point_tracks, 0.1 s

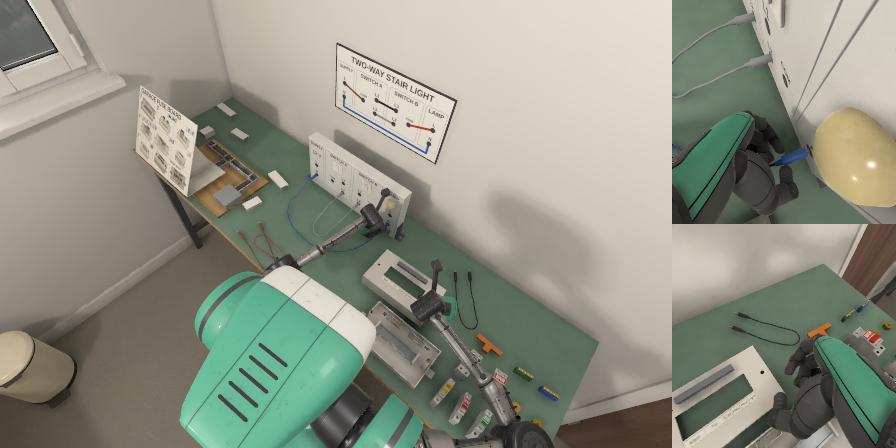R 281 227 1046, -20 12 97, 96 24 16, 14, tips 18 27 107, 17 68 108, 6 44 74, -10 40 66, -21 39 59. L 178 29 1347, 62 46 64, 63 20 -75, 8, tips 17 -30 106, 18 -63 108, 6 -44 74, -10 -40 65, -22 -39 58. Base. Camera 1146, 2 -59 -80
0: (451.1, 304.2, 0.929)
1: (424.9, 298.7, 1.043)
2: (435.4, 301.0, 1.049)
3: (0.018, 0.027, 0.107)
4: (0.017, 0.068, 0.108)
5: (0.006, 0.044, 0.074)
6: (-0.010, 0.040, 0.066)
7: (-0.021, 0.039, 0.059)
10: (363.8, 215.7, 1.271)
11: (384.4, 231.4, 1.337)
12: (379.0, 229.8, 1.358)
13: (0.017, -0.030, 0.106)
14: (0.018, -0.063, 0.108)
15: (0.006, -0.044, 0.074)
16: (-0.010, -0.040, 0.065)
17: (-0.022, -0.039, 0.058)
base: (0.000, 0.000, 0.000)

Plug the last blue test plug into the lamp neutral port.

0: (451.2, 304.2, 0.929)
1: (424.9, 298.7, 1.043)
2: (435.5, 301.1, 1.049)
3: (0.018, 0.026, 0.108)
4: (0.017, 0.067, 0.108)
6: (-0.010, 0.040, 0.065)
10: (362.6, 216.8, 1.268)
11: (383.4, 232.5, 1.334)
12: (378.0, 230.9, 1.355)
16: (-0.010, -0.040, 0.066)
17: (-0.022, -0.039, 0.059)
